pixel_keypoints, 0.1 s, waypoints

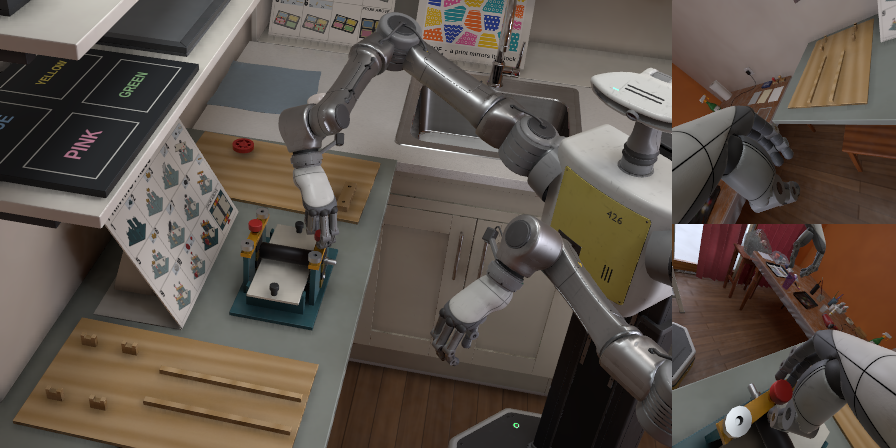R -33 21 1776, -7 79 60, 35 59 -73, 34, tips 14 26 134, 25 76 135, 7 76 135, -11 43 71. L 211 214 1490, -6 80 60, 84 -28 46, 30, tips 15 -28 134, 25 -74 135, 7 -73 135, -11 -74 131. Base. Camera 1235, 6 -80 -60

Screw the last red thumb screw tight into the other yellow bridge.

R486444499475507494492521503t500500500i500499499m500500500r500500500 L628605500630672501606687499t500500500i499499500m500501500r500500500 B500500500
